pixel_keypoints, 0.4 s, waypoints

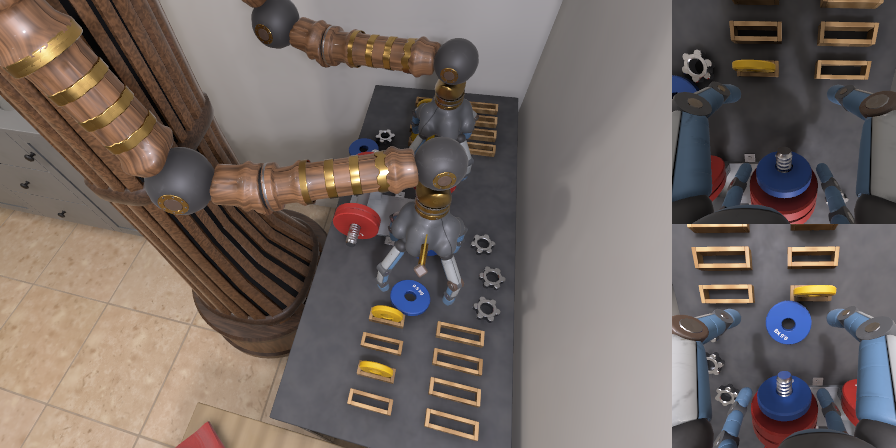R 179 87 797, 6 64 77, -48 -65 58, 164, tips 0 -91 179, 90 0 179, -1 93 178, -90 1 179. L 265 -189 968, 13 43 90, 84 -52 13, 162, tips 0 91 179, 91 0 179, 0 -91 179, -91 0 179. Base. Camera 1621, -9 -54 -84

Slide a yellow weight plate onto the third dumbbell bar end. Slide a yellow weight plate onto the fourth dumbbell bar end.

R590506486610607490559517486t500504500i495500500m501492500r507499500 L608338495629361495574410496t500496500i495500500m500505500r506500500 B500500500
